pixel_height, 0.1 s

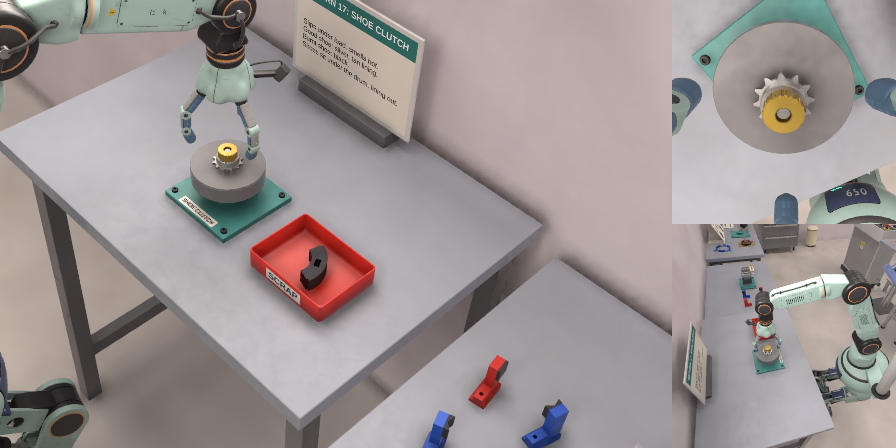R -117 1000 1192, 0 100 1, -33 1 -95, 108, tips 0 -63 147, 54 31 146, -51 31 147. Base. Camera 1155, 5 71 70, 100 -6 0

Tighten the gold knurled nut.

R219115194500500500534t500484501i516510500m480510500
